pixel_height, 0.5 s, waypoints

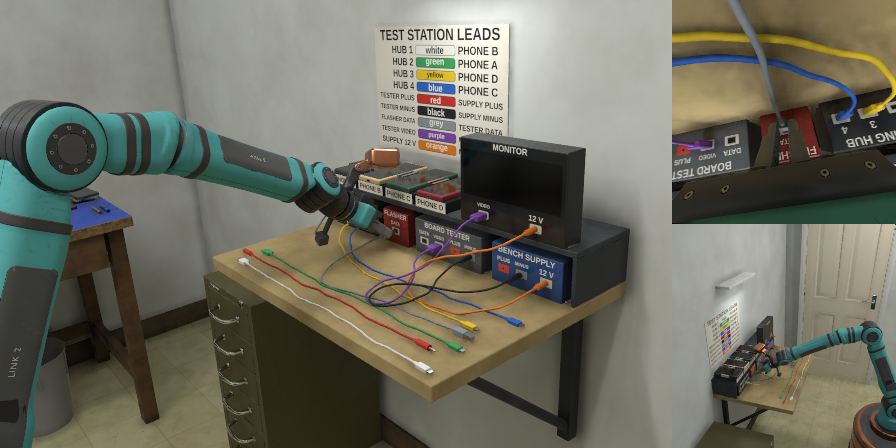R 70 493 1353, 62 63 46, -59 0 81, 13. Camera 535, -2 33 94, 100 7 0

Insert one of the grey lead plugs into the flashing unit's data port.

R386229041500500501487
